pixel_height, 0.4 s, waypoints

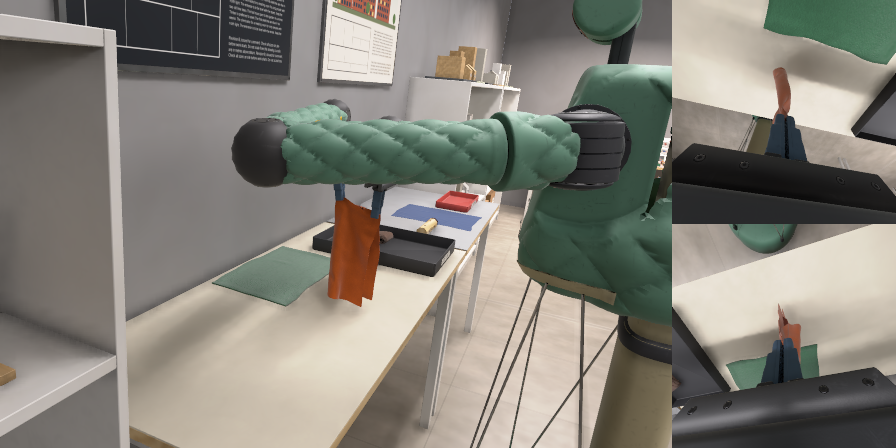R 133 334 1290, -5 100 2, -44 0 -90, 3. L 37 305 1335, 16 98 -7, 40 0 92, 2. Base. Camera 618, 2 28 96, 100 -8 0

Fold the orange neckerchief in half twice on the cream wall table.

R367231244500499500502 L330214272500500501498 B500500500
